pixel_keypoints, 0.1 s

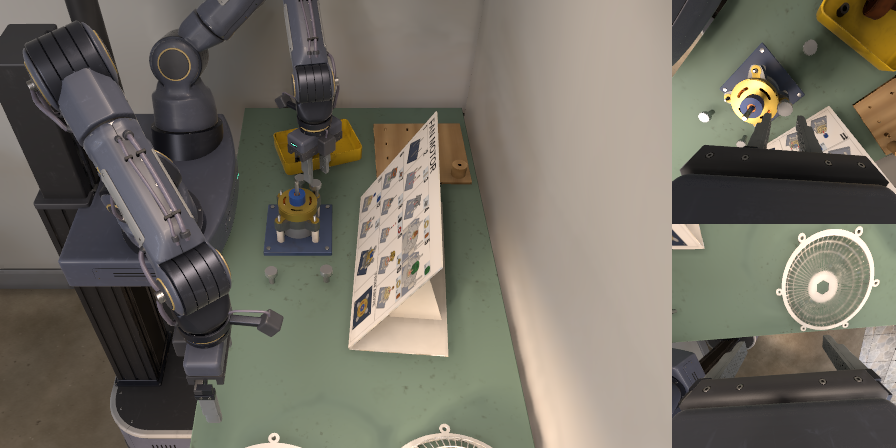R -168 219 936, 0 69 73, 0 73 -69, 110. L -42 -112 1394, 1 69 73, 72 -51 47, 35. Base. Camera 1086, 0 -69 -73

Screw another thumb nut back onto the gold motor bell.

R371654500 L484358483490413487480438481 B500500500
